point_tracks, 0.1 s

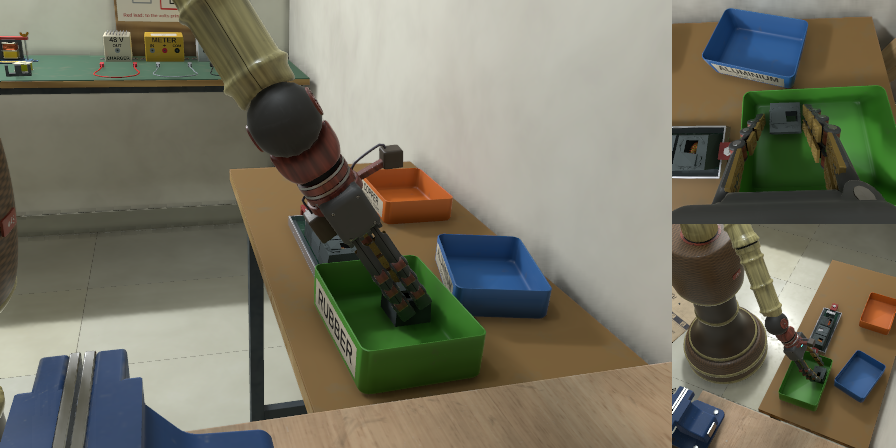R 83 82 839, 50 71 49, 29 40 -87, 61. Camera 451, 4 -92 -40
0: (353.6, 220.5, 0.780)
1: (387.2, 271.2, 0.874)
2: (410.5, 301.2, 0.803)

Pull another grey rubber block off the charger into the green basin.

0: (353.4, 216.2, 0.777)
1: (387.1, 267.4, 0.872)
2: (410.6, 297.2, 0.801)
